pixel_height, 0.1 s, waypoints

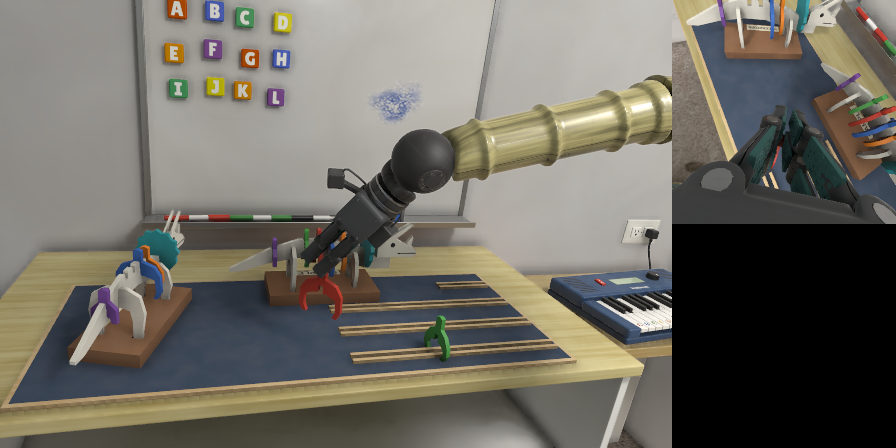R 0 305 712, -56 78 28, 44 -1 90, 7. Base. Camera 485, 3 33 94, 100 -8 0

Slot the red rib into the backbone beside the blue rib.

R302249190500502501493 B500500500
